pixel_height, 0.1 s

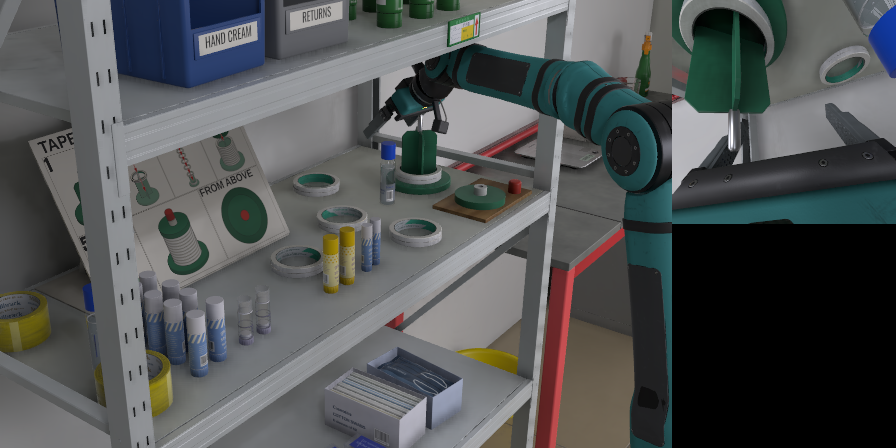R 109 590 1842, -48 71 52, -73 0 -68, 110. Base. Camera 715, 0 40 92, 100 0 0

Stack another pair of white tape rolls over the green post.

R363130119497504497500 B500500500
